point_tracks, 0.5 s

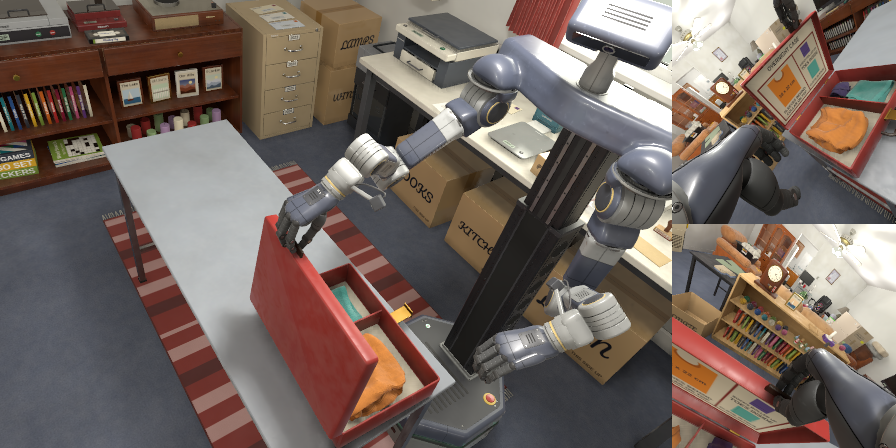R -82 45 1013, -28 76 59, -81 14 -57, 7, tips 15 37 124, 21 58 125, 4 59 125, -13 56 122, -28 56 109. L 324 291 994, -27 71 65, 96 12 27, 45, tips 15 -17 124, 21 -77 125, 4 -77 125, -13 -77 122, -27 -79 109. Base. Camera 1120, 13 -72 -68
0: (310.8, 199.6, 0.943)
1: (301.7, 243.2, 1.021)
2: (290.8, 245.3, 1.006)
3: (0.015, 0.037, 0.124)
4: (0.021, 0.058, 0.125)
5: (0.004, 0.059, 0.125)
6: (-0.013, 0.056, 0.122)
7: (-0.028, 0.056, 0.109)
10: (522.0, 331.1, 0.916)
11: (505.0, 364.3, 1.003)
12: (477.8, 363.1, 0.985)
13: (0.015, -0.017, 0.124)
14: (0.021, -0.077, 0.125)
15: (0.004, -0.077, 0.125)
16: (-0.013, -0.077, 0.122)
17: (-0.027, -0.079, 0.109)
base: (0.000, 0.000, 0.000)

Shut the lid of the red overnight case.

0: (320.3, 198.6, 0.956)
1: (309.2, 242.1, 1.033)
2: (297.9, 243.9, 1.016)
3: (0.015, 0.035, 0.124)
6: (-0.012, 0.055, 0.121)
10: (522.1, 331.1, 0.916)
11: (505.0, 364.3, 1.003)
12: (477.8, 363.1, 0.985)
